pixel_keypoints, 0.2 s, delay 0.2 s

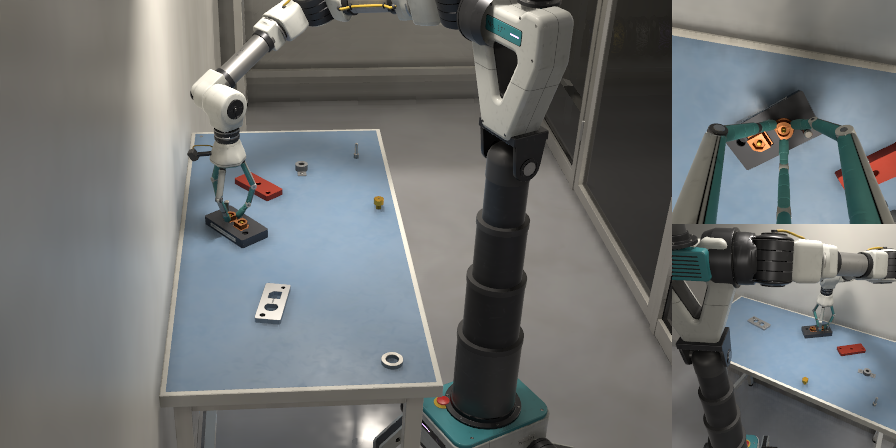R -257 -24 2396, -2 85 52, 30 -49 82, 24, tips 0 -19 199, 16 9 199, -15 9 199. Base. Camera 2113, 1 -85 -52

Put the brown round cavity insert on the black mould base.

R392419500390491499399476501t500497500i502501500m499502500 B500500500
